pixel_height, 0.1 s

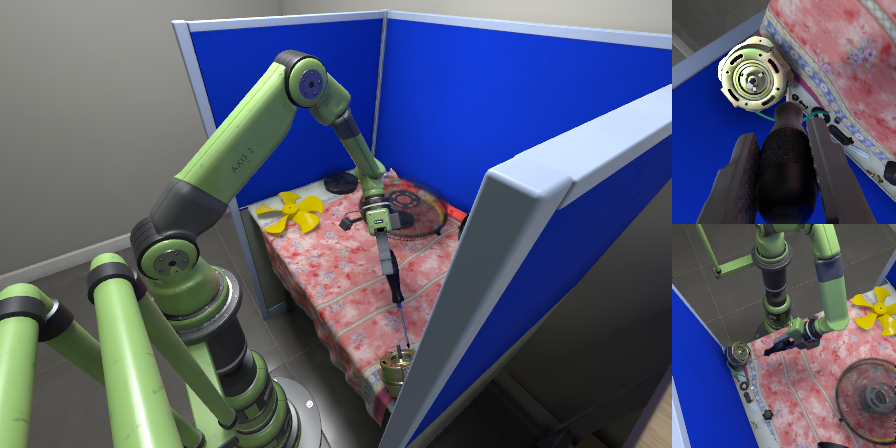R 115 489 403, 16 69 -71, 17 69 70, 31. Camera 646, 0 65 76, 100 0 0

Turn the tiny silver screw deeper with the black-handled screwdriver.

R388273158487461540469
